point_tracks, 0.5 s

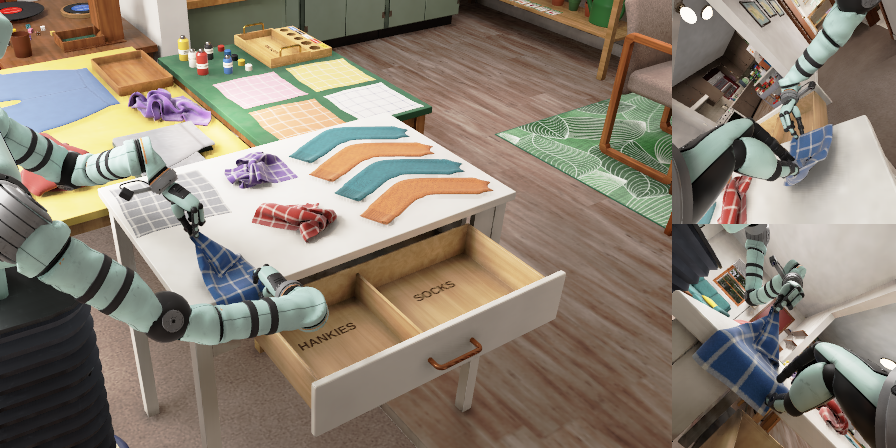R -169 139 1600, -38 31 87, -39 -91 16, 10, tips 13 23 105, 13 55 106, 5 37 63. L -312 20 1599, 14 86 49, -91 -8 40, 0, tips 12 -32 106, 14 -44 106, 6 -38 53. Base. Camera 1853, 2 -84 -55
0: (274.5, 272.5, 1.495)
1: (260.5, 292.4, 1.598)
2: (255.5, 279.9, 1.603)
3: (0.013, 0.023, 0.105)
4: (0.013, 0.055, 0.106)
5: (0.005, 0.037, 0.063)
10: (179.8, 183.5, 1.541)
11: (189.4, 231.6, 1.603)
12: (197.0, 232.4, 1.595)
13: (0.012, -0.032, 0.106)
14: (0.014, -0.044, 0.106)
15: (0.006, -0.038, 0.053)
base: (0.000, 0.000, 0.000)

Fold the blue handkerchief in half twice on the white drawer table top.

0: (274.9, 272.3, 1.494)
1: (261.0, 292.0, 1.596)
2: (256.0, 279.7, 1.601)
4: (0.013, 0.054, 0.106)
10: (178.5, 181.6, 1.549)
11: (188.0, 229.6, 1.611)
12: (195.6, 230.3, 1.603)
13: (0.014, -0.053, 0.098)
14: (0.017, -0.025, 0.098)
15: (0.006, -0.038, 0.052)
